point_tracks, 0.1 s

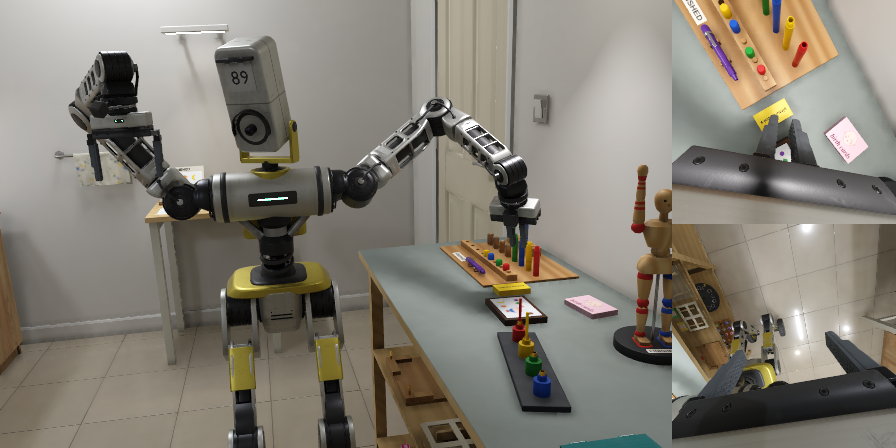R -424 -105 1164, 5 97 24, -99 8 -11, 110. L 463 45 1438, 26 82 51, 82 10 -56, 17. Base. Camera 559, -5 -97 -24
0: (120.1, 112.5, 1.135)
1: (160.9, 169.6, 1.171)
2: (95.6, 174.1, 1.157)
10: (513.0, 201.0, 1.376)
11: (524.9, 241.5, 1.427)
12: (510.1, 239.8, 1.449)
base: (0.000, 0.000, 0.000)

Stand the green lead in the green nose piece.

0: (120.2, 112.3, 1.135)
1: (161.0, 169.5, 1.171)
2: (95.7, 173.9, 1.157)
10: (512.6, 196.4, 1.427)
11: (524.3, 235.8, 1.477)
12: (510.3, 234.0, 1.499)
